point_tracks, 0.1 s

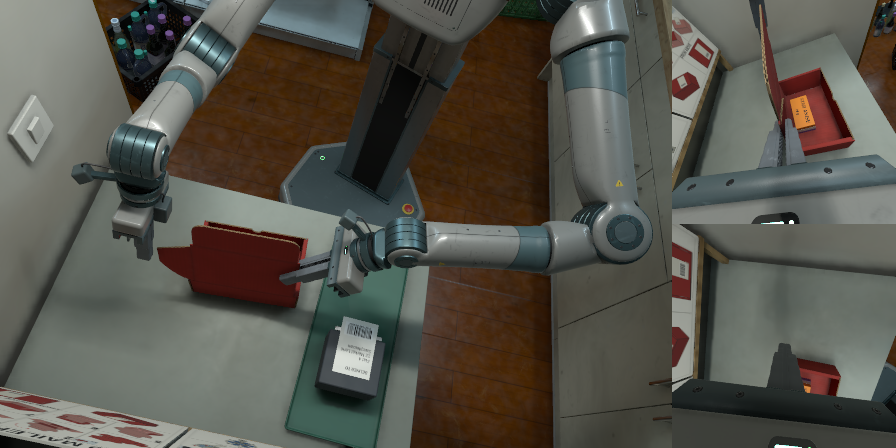R -355 52 901, -26 61 75, 10 -75 65, 0. L -93 101 951, -82 27 50, 13 -78 62, 6. Base. Camera 1909, 15 -43 -89
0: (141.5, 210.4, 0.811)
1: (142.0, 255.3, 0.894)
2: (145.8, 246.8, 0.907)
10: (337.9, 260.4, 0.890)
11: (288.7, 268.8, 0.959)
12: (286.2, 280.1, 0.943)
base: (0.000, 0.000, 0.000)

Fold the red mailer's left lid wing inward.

0: (154.8, 217.8, 0.820)
1: (163.0, 261.4, 0.907)
2: (166.5, 252.7, 0.920)
10: (338.1, 260.5, 0.891)
11: (288.6, 270.4, 0.957)
12: (286.7, 278.9, 0.945)
